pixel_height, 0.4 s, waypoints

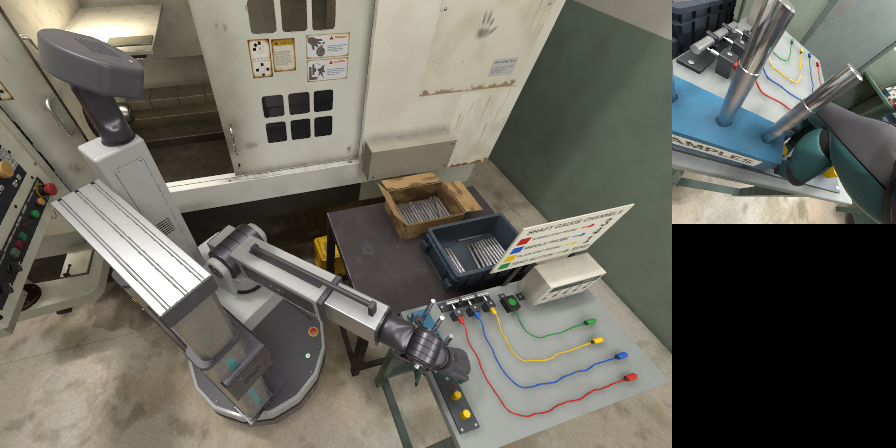R 332 913 269, -1 100 1, 100 1 2, 12, tips 11 30 122, 24 61 122, 6 55 123, -9 31 78, -18 32 70. Base. Camera 1020, 3 76 65, 100 -3 0

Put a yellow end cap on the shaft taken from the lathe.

R445364119500500500488t505517495i499496499m500491496r500498493l502498493 B500500500
